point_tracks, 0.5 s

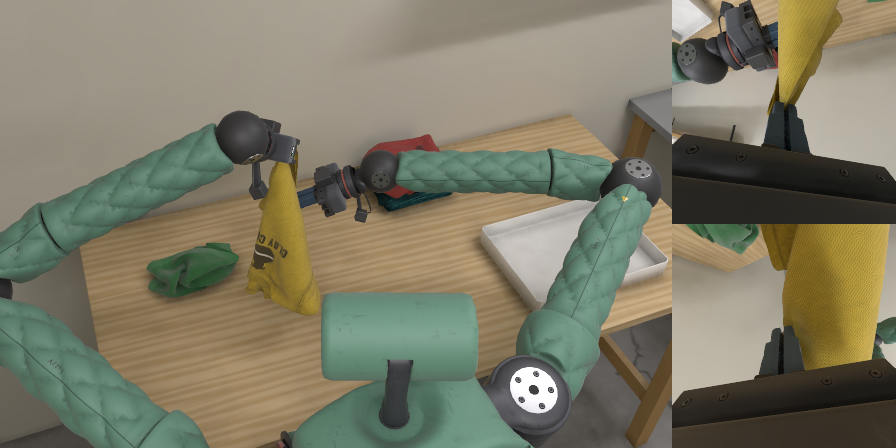R -100 -42 1586, -92 32 22, 6 68 -73, 3. L -103 -141 1430, 24 1 97, -95 -22 24, 3. Base. Camera 1389, -1 -73 -68
0: (340.2, 184.4, 1.560)
1: (287.9, 199.5, 1.594)
2: (288.1, 206.6, 1.578)
10: (259.5, 142.7, 1.314)
11: (275.3, 148.4, 1.433)
12: (286.6, 150.8, 1.427)
base: (0.000, 0.000, 0.000)

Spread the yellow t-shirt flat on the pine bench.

0: (365.7, 164.4, 1.552)
1: (313.7, 184.2, 1.585)
2: (314.6, 190.4, 1.570)
10: (250.5, 143.5, 1.316)
11: (273.6, 149.9, 1.432)
12: (282.9, 152.8, 1.425)
